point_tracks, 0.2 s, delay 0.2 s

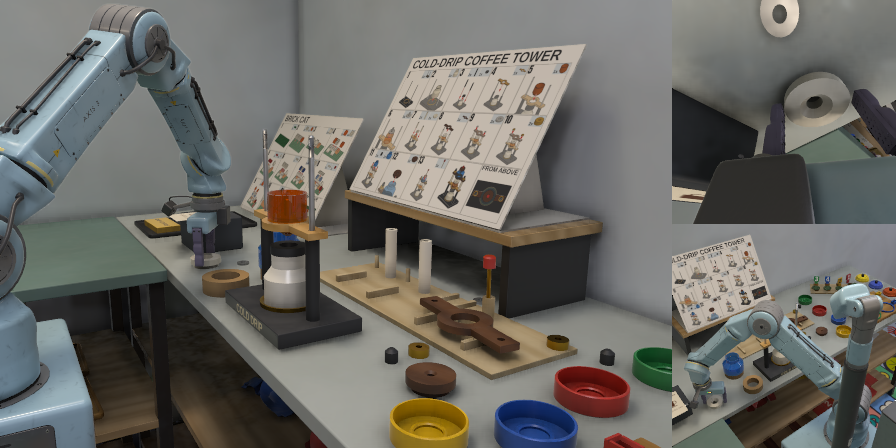R -264 56 1259, -1 98 21, -8 21 -97, 67. Camera 1146, 0 -98 -21
0: (206.5, 193.1, 1.233)
1: (214.6, 244.4, 1.301)
2: (202.7, 255.1, 1.216)

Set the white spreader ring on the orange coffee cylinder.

0: (206.3, 194.4, 1.232)
1: (214.4, 245.7, 1.300)
2: (202.5, 256.5, 1.215)
